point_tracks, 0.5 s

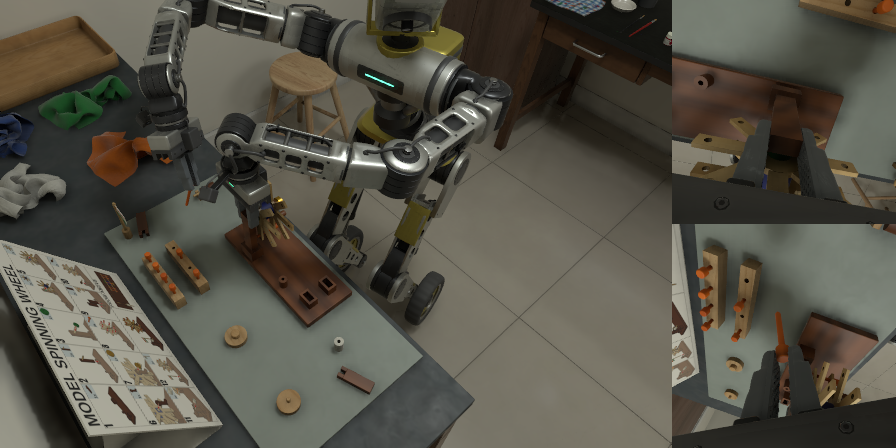R -298 -86 1054, 15 86 48, 33 -50 80, 10. L -177 -15 1035, -3 65 76, -65 -59 48, 25. Base. Camera 938, 2 -64 -77
0: (172.2, 125.5, 0.996)
1: (185.7, 184.6, 1.042)
2: (193.9, 178.1, 1.066)
10: (240.8, 172.4, 0.944)
11: (241.0, 209.2, 1.046)
12: (253.8, 222.1, 1.025)
base: (0.000, 0.000, 0.000)

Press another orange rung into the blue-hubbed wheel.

0: (250.0, 120.1, 1.069)
1: (235.6, 174.0, 1.104)
2: (234.1, 170.4, 1.121)
10: (241.1, 173.4, 0.947)
11: (244.7, 213.5, 1.043)
12: (250.4, 219.2, 1.033)
